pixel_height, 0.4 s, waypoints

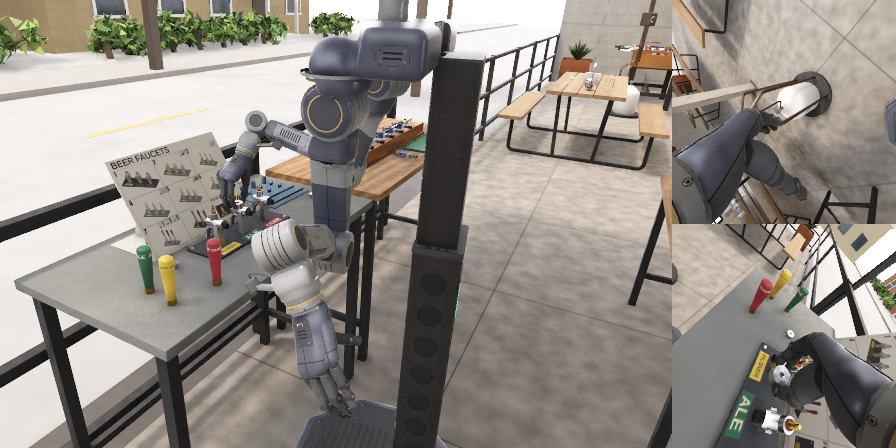R -274 546 1325, 0 100 1, -57 1 -82, 24, tips 15 26 124, 24 65 125, 6 65 125, -10 43 56, -22 42 51. L 33 544 609, 69 69 23, 22 -50 84, 96, tips 15 12 123, 21 -106 124, 4 -106 125, -13 -107 122, -28 -104 102. Base. Camera 682, 1 42 91, 100 -3 0

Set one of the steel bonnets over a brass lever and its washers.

R216195161499482500485t502524492i498487496m500488495r500500500l500500500 L347374138 B500500500
